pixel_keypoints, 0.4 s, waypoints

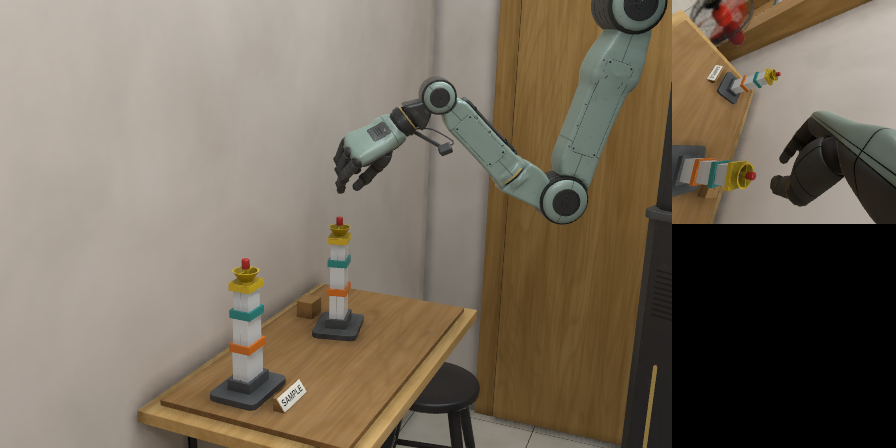R 30 -81 1616, -38 64 67, -80 14 -58, 12, tips 19 35 148, 21 78 150, 9 53 81, -13 49 74. Camera 702, 1 -96 -27

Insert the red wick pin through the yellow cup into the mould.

R539363491523424492509427490t500499500i500501500m499500506r500500506
